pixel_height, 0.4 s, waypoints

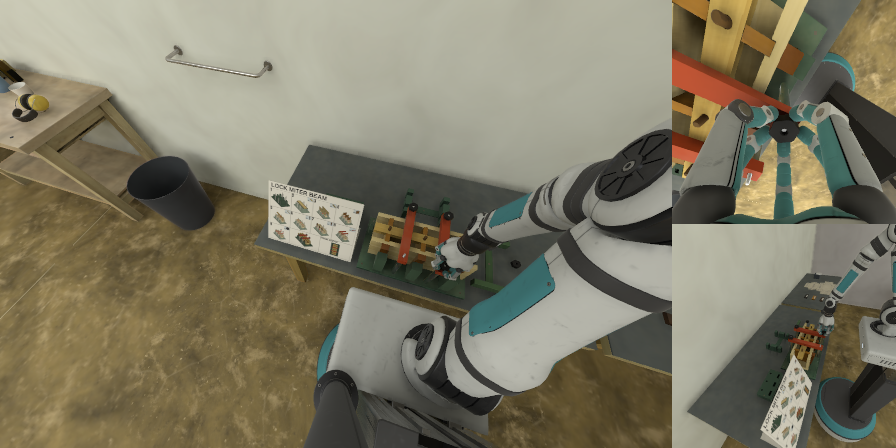R 372 740 270, 0 100 0, -69 0 -73, 33, tips 0 -25 147, 23 -7 148, 15 20 148, -15 20 147, -23 -8 148. Base. Camera 950, 0 86 50, 100 0 0

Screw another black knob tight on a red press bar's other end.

R444264209500553500481t500533479i458513466m476466467r525466467l540513467 B500500500
